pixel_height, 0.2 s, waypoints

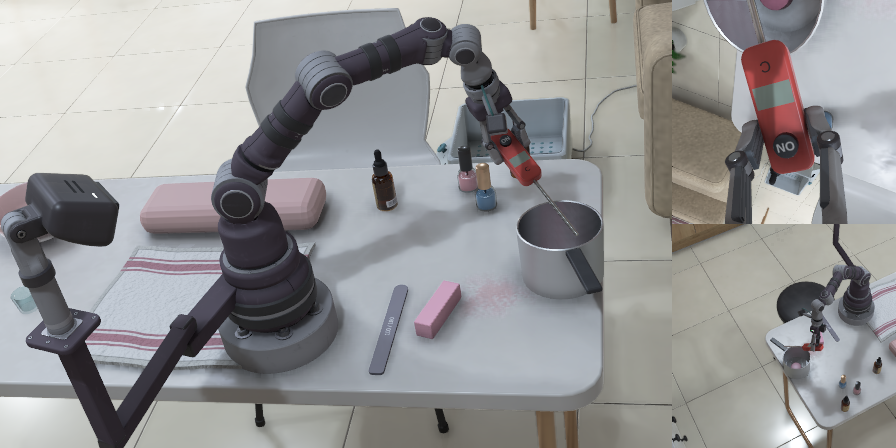R 110 714 1181, 24 95 21, -91 29 -29, 32. Camera 908, -11 56 82, 98 19 0

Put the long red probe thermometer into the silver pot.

R511130199507507503486
